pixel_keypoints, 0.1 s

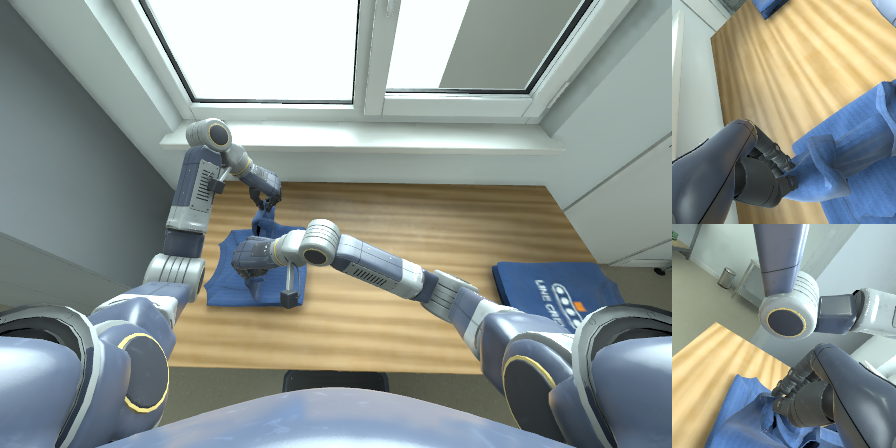R -210 121 542, -35 52 78, -93 -29 -23, 0, tips 13 40 125, 21 51 126, 1 51 125, -13 47 122, -28 49 109. L -205 -51 659, -23 54 81, -97 -9 -22, 1, tips 16 -36 125, 21 -53 126, 1 -51 125, -12 -47 122, -28 -49 109. Base. Head 0 56. Camera 1518, 0 -56 -83

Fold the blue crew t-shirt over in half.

R429536460432571470420567469t507538479i498477489m503490494r500501500l500501500 L441422473439467479443468476t504461480i498524489m503510495r500500500l500500500
